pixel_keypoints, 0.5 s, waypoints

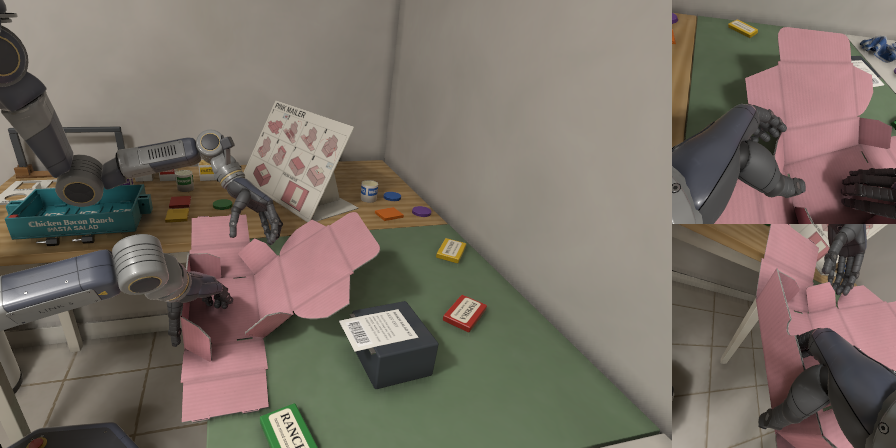R -270 184 800, -6 87 49, 33 -45 83, 96, tips 16 -8 123, 21 105 124, 4 107 125, -13 107 121, -28 104 102. L -186 23 937, -3 94 -35, -94 -14 -31, 72, tips 15 -4 125, 21 -91 126, 4 -91 126, -13 -91 122, -27 -91 109. Base. Camera 554, 4 -89 -45

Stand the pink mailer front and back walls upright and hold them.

R353570508339677501374621504t500500499i500501500m501497502r500500500l500500500 L411454499380523496432530504t500515499i500486498m500485500r501484500l499487494
